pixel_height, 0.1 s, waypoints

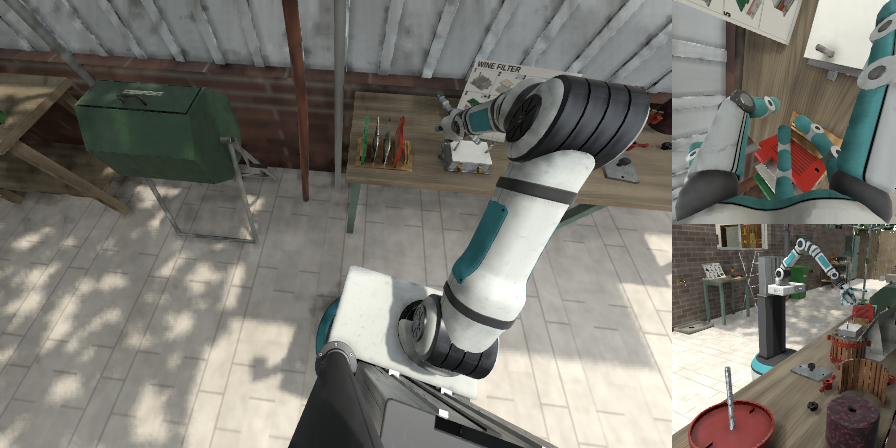R 440 618 713, 22 68 69, -69 61 -38, 28, tips 0 -22 146, 112 -36 129, 13 18 147, -13 18 147, -113 -37 129. Base. Camera 825, 0 90 43, 100 0 0

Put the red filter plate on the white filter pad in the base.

R440122214496514511500t500500500i501499500m500500500r500500500l500500501 B500500500
